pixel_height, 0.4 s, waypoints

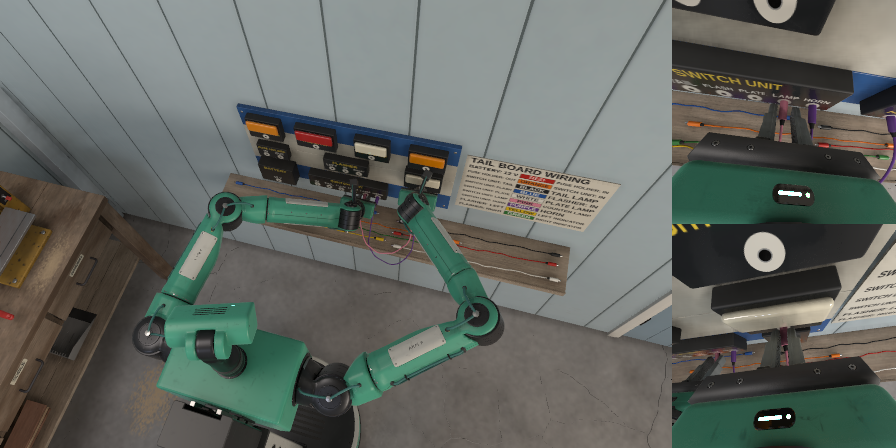R 152 1441 825, 19 71 68, 97 0 -26, 11. L -30 1554 871, 22 70 69, 95 1 -31, 20. Base. Camera 1713, -7 89 45, 100 8 0

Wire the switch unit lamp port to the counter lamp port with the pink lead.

R420190274501500500515 L358206192497498501500 B500500500
